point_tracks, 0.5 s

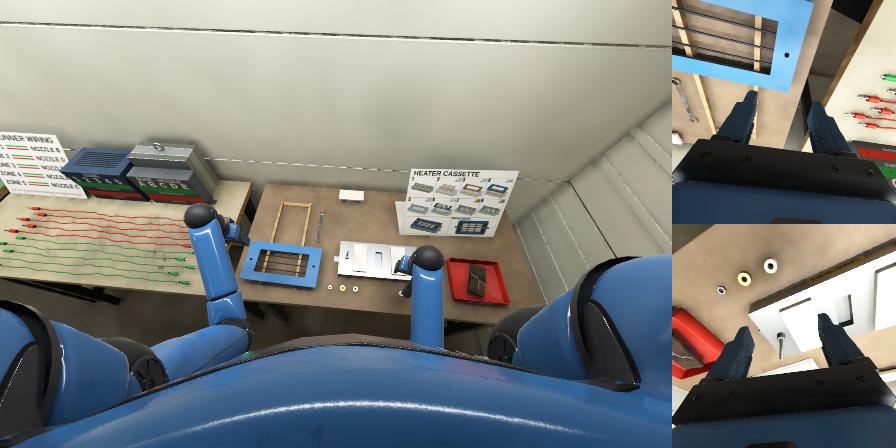R 259 174 797, 8 37 93, -94 -27 19, 78. L -354 61 804, 2 35 93, -100 -8 5, 62. Base. Camera 897, 0 -53 -85
0: (416.6, 265.6, 0.685)
1: (421.8, 276.4, 0.787)
2: (394.2, 267.7, 0.806)
10: (219.7, 228.9, 0.692)
11: (225.3, 239.0, 0.806)
12: (247.5, 240.9, 0.802)
base: (0.000, 0.000, 0.000)

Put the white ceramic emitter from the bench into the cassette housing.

0: (406.7, 264.8, 0.683)
1: (412.8, 275.6, 0.786)
2: (385.4, 267.1, 0.803)
10: (219.7, 228.8, 0.692)
11: (225.4, 238.9, 0.806)
12: (247.6, 240.8, 0.802)
